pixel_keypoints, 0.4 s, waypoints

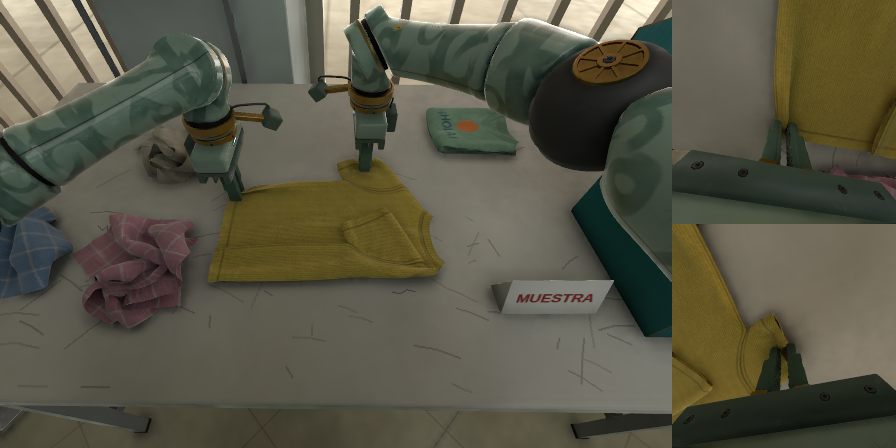R 54 -118 597, 0 61 79, 0 -79 61, 11. L -175 -58 550, 0 61 80, -1 80 -61, 8. Base. Head 0 52. Camera 412, 0 -62 -79

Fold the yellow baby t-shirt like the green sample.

R532325502528416504527405496 L379369503398461505401446499 B500500500 E502500
